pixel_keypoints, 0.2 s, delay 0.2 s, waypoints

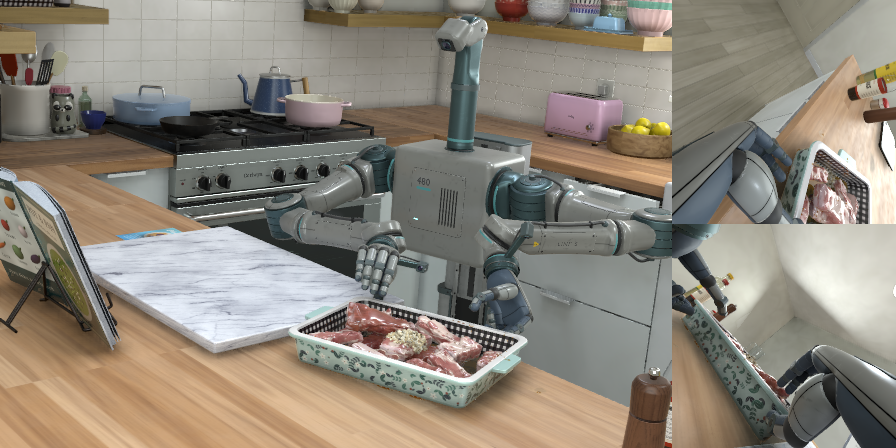R 77 129 1792, -23 79 -57, 10 -57 -82, 33, tips 16 23 122, 21 72 123, 4 71 123, -13 72 120, -28 74 108. L 276 177 1704, -53 38 -76, -60 -80 2, 47, tips 5 3 121, 21 -66 123, 4 -52 120, -10 -41 109, -16 -29 65. Camera 627, 6 -97 -25

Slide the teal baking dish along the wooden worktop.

R561532491544623493547599490t500499501i500501499m500500499r500500500l500500500 L675607499639632497661675498t500499500i501499500m500500500r500500500l500500500
